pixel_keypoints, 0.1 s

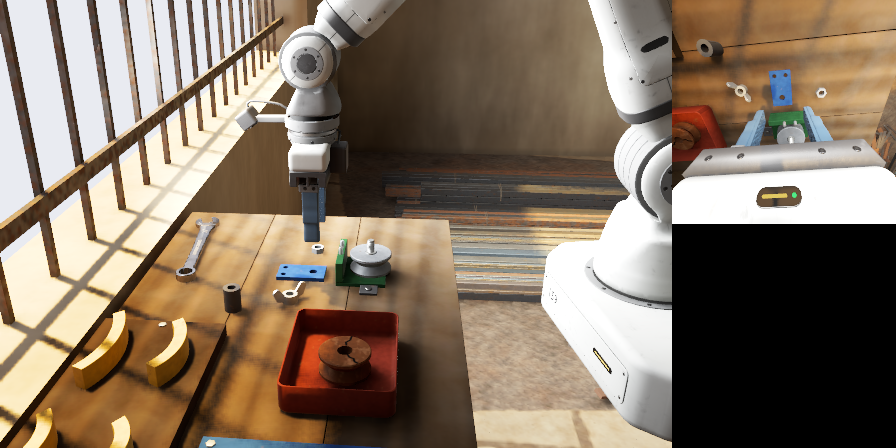R -29 -2 929, 1 91 41, 10 -41 91, 55. Camera 456, -1 -91 -41

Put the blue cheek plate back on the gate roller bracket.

R462399512461539511469505511
